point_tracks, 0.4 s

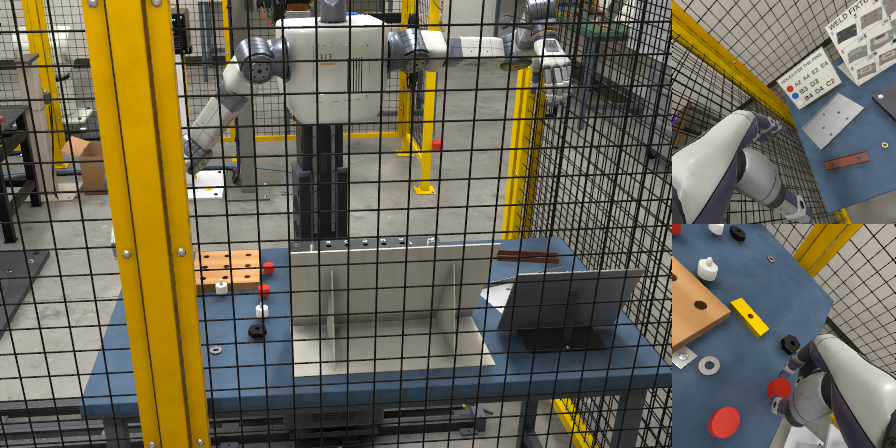R -492 111 1830, 0 91 42, 26 40 -88, 11, tips 15 28 124, 15 64 125, 6 44 69, -10 40 61, -21 40 55. L 527 -329 1872, 0 91 41, -16 -41 90, 96, tips 15 12 123, 21 -106 124, 4 -106 125, -13 -107 122, -28 -104 102. Base. Camera 910, 0 -91 -42
0: (132.1, 223.6, 1.780)
1: (137.5, 264.6, 1.844)
2: (137.8, 270.2, 1.817)
3: (0.015, 0.028, 0.124)
4: (0.015, 0.064, 0.125)
5: (0.006, 0.044, 0.069)
6: (-0.010, 0.040, 0.061)
7: (-0.021, 0.040, 0.055)
10: (547.4, 46.6, 1.822)
11: (532.6, 88.6, 1.924)
12: (551.4, 100.0, 1.820)
13: (0.015, 0.012, 0.123)
14: (0.021, -0.106, 0.124)
15: (0.004, -0.106, 0.125)
16: (-0.013, -0.107, 0.122)
17: (-0.028, -0.104, 0.102)
base: (0.000, 0.000, 0.000)

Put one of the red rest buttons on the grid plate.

0: (151.9, 215.9, 1.771)
1: (156.8, 258.2, 1.830)
2: (157.1, 261.8, 1.812)
3: (0.017, 0.051, 0.116)
4: (0.019, 0.041, 0.117)
5: (0.006, 0.044, 0.066)
6: (-0.010, 0.040, 0.057)
7: (-0.021, 0.041, 0.052)
10: (547.5, 46.6, 1.823)
11: (532.7, 88.6, 1.924)
12: (551.5, 99.9, 1.820)
